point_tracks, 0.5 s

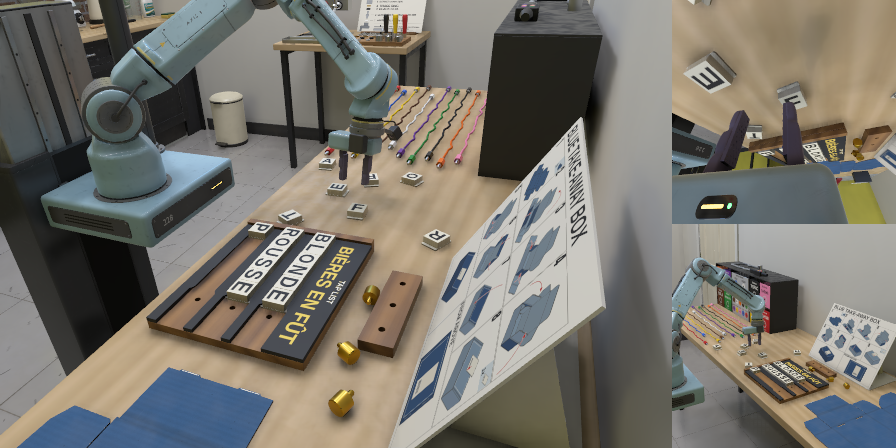R 55 -94 990, -6 93 35, 85 23 -47, 42. Base. Camera 473, -4 -87 -49
0: (366.8, 118.1, 0.947)
1: (349.0, 174.4, 1.004)
2: (375.3, 180.0, 0.975)
base: (0.000, 0.000, 0.000)

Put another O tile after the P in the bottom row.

0: (406.3, 108.6, 0.998)
1: (390.6, 160.6, 1.069)
2: (415.2, 166.5, 1.036)
